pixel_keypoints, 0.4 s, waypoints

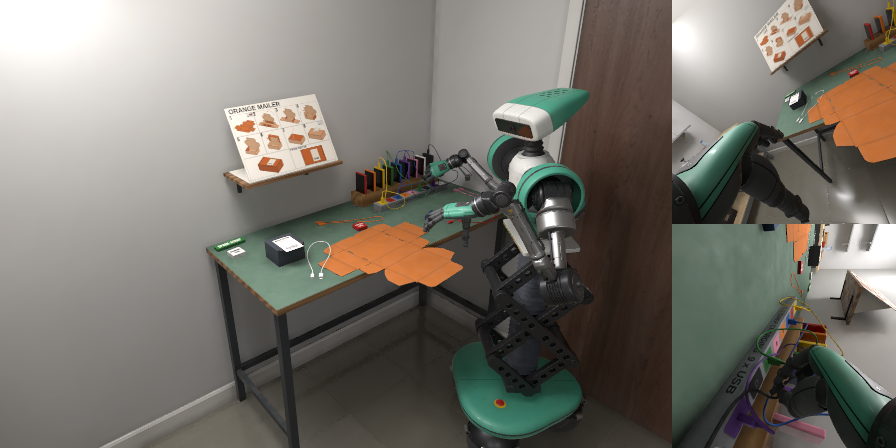R 464 -226 2441, -45 32 84, -80 27 -53, 0, tips 11 42 122, 24 56 125, 7 45 63, -10 43 56, -22 42 51. L 329 31 1418, -19 82 54, 83 43 -36, 96, tips 15 12 123, 21 -106 124, 4 -106 125, -13 -107 122, -28 -104 102. Base. Camera 1763, -4 -91 -42

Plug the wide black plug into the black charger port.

R604418500t505505498i493492496m500500501r500500500l501499501 L623463500 B500500500
